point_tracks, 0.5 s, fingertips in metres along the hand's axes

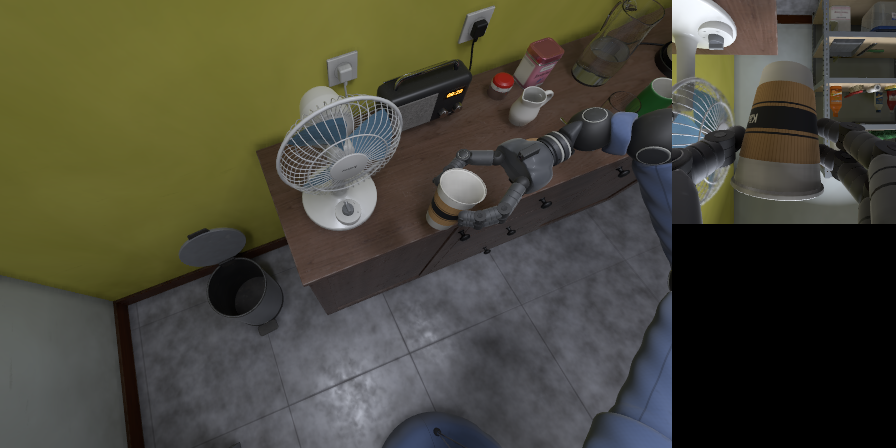R 235 -50 616, -87 47 14, 37 82 -43, 69, tips 0 -50 176, 15 42 178, -15 42 178. Camera 1615, -5 -39 -92
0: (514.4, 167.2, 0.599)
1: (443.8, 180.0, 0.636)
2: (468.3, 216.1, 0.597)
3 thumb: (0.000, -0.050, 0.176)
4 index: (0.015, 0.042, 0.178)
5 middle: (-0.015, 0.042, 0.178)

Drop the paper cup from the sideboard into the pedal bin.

0: (463.6, 181.0, 0.552)
1: (397.0, 211.7, 0.575)
2: (425.5, 241.1, 0.542)
3 thumb: (0.000, -0.047, 0.176)
4 index: (0.015, 0.040, 0.177)
5 middle: (-0.015, 0.039, 0.177)
